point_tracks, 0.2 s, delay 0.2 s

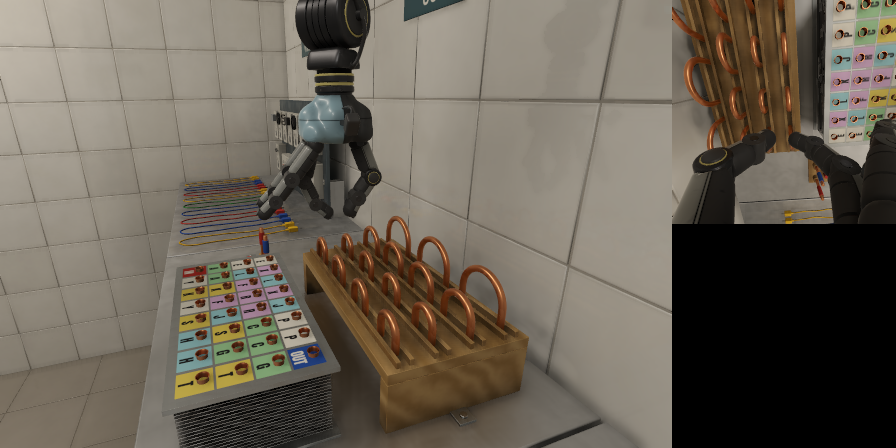R 1 -30 633, 2 95 32, -98 8 -18, 16, tips 0 -23 175, 30 119 162, 0 16 177, -30 119 162. Camera 382, -2 -95 -32
0: (334.4, 130.7, 0.595)
1: (346.3, 203.9, 0.637)
2: (325.2, 205.5, 0.630)
3: (0.000, -0.023, 0.175)
4: (0.030, 0.119, 0.162)
5: (0.000, 0.016, 0.177)
6: (-0.030, 0.119, 0.162)

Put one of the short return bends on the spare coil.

0: (344.7, 138.7, 0.652)
1: (355.6, 204.9, 0.697)
2: (334.9, 207.2, 0.685)
3: (0.000, -0.023, 0.176)
4: (0.030, 0.121, 0.160)
5: (0.000, 0.021, 0.178)
6: (-0.030, 0.121, 0.160)
